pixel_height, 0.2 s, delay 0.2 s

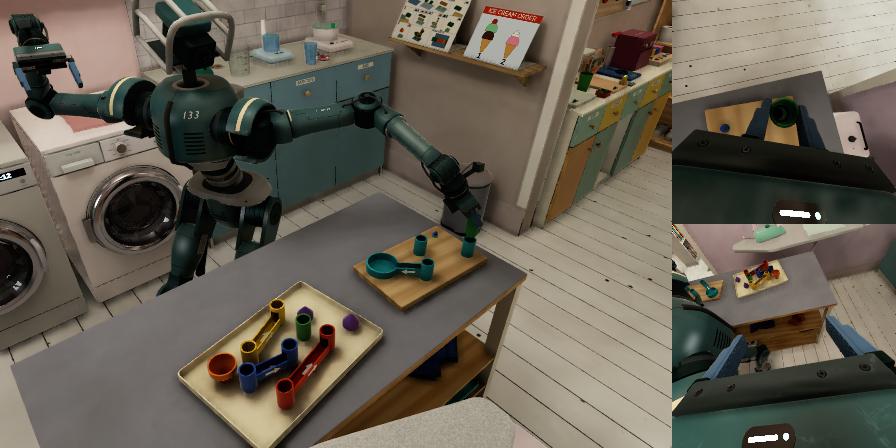R -728 416 1209, 51 55 -66, -77 -5 -63, 110. L 395 740 1089, 55 82 14, 26 0 -97, 35. Base. Camera 889, 1 57 82, 100 -1 0

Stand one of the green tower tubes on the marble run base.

R053085474 L472224127500500500465 B500500500
